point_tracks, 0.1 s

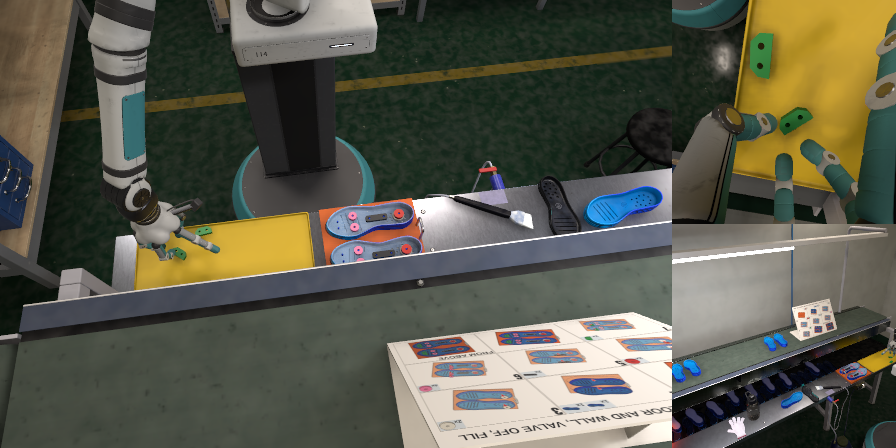R -399 43 1068, 1 43 90, -51 78 -37, 32, tips 0 -24 146, 111 -36 131, 14 20 147, -14 19 147, -113 -37 129. Base. Camera 1035, 0 -43 -90
0: (151.5, 218.8, 0.959)
1: (177.3, 232.2, 1.077)
2: (163.3, 249.4, 1.058)
3: (0.000, -0.024, 0.146)
4: (0.111, -0.036, 0.131)
5: (0.014, 0.020, 0.147)
6: (-0.014, 0.019, 0.147)
7: (-0.113, -0.037, 0.129)
base: (0.000, 0.000, 0.000)

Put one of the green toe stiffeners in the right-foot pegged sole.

0: (157.0, 227.6, 0.978)
1: (181.7, 239.9, 1.096)
2: (168.1, 256.7, 1.077)
4: (0.113, -0.037, 0.129)
5: (0.014, 0.019, 0.146)
6: (-0.014, 0.019, 0.146)
7: (-0.113, -0.036, 0.129)
